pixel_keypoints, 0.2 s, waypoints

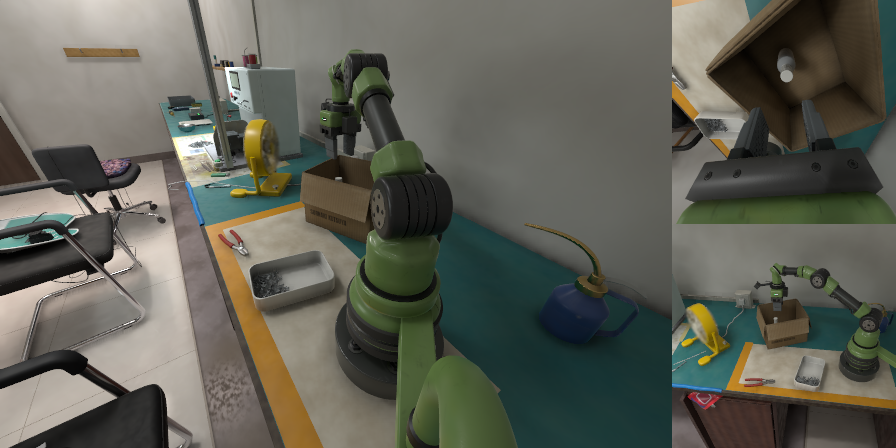R 12 -195 708, 0 85 53, 83 -30 48, 44. Camera 428, 0 -85 -53

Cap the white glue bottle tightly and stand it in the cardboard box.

done
